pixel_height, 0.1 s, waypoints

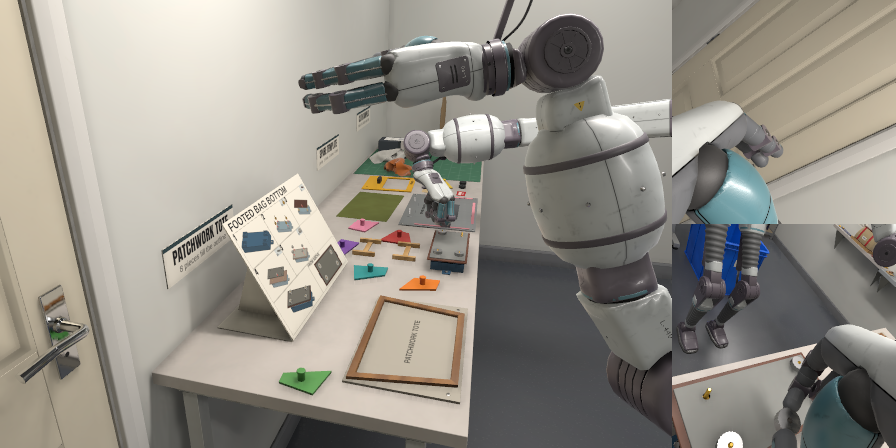R 305 545 1382, -1 100 0, 36 0 -93, 9, tips 25 37 133, 27 77 135, 9 55 81. L 18 48 672, -73 9 68, 66 -19 73, 119, tips 21 14 152, 30 -130 154, 6 -130 154. Base. Camera 636, 0 36 93, 100 1 0

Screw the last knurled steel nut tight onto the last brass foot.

R448222093500457499491t499503499i501496498m500500501 L349072588t500500500i500500500m500500500 B500501500
